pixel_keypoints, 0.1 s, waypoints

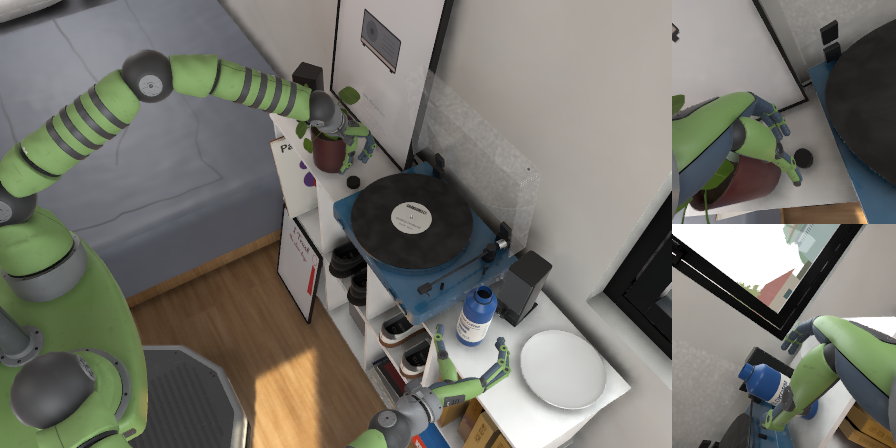R 265 226 1097, 30 -70 65, 95 22 -20, 102, tips 15 -17 143, 23 100 144, 6 100 144. L 45 -163 1479, -3 65 76, -76 49 -44, 59, tips 15 -3 146, 23 -77 144, 6 -77 144. Camera 1158, -3 -61 -79

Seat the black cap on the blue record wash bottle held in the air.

R623732532602642531664667530t500500500i500500500m500500500 L518369517506428517525412514t500495501i500504500m500504499
